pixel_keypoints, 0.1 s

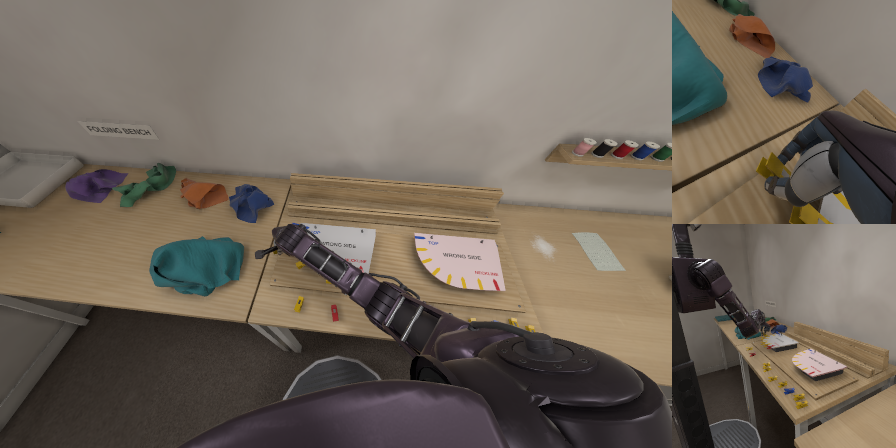R -181 78 711, -19 63 75, -34 -76 55, 5, tips 13 26 104, 14 50 105, 6 37 54, -8 34 49, -18 34 44. Base. Head -12 53. Camera 672, 0 -60 -80

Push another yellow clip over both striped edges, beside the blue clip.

R451487525447523530448516523t501511496i502489496m500501499r500501499l500501499 B500500500 E501500
